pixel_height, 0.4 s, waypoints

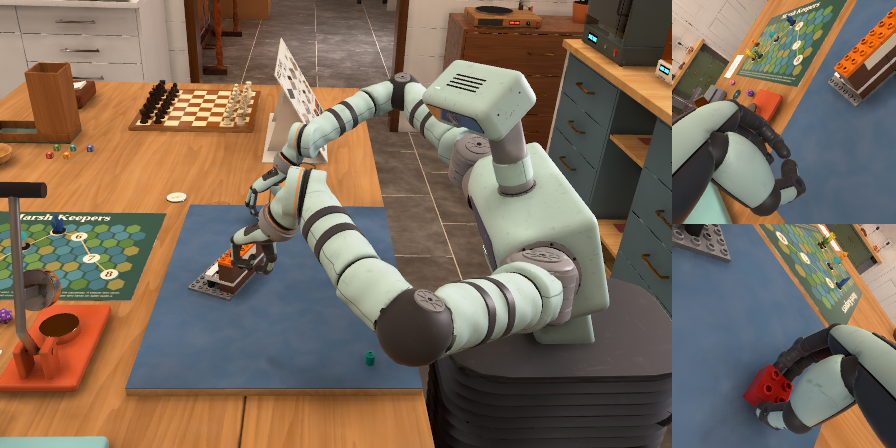R -145 737 1335, 0 100 0, -98 0 -22, 27, tips 13 19 104, 20 58 105, 6 58 105. L -120 607 887, 0 100 0, 94 0 -34, 0, tips 15 -31 90, 16 -48 92, 5 -36 62. Base. Camera 775, 2 50 87, 100 -3 0

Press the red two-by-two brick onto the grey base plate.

R264193090500500500484t502520495i499489497m499491497 Lt500500500i500500500m500500501 B500500500
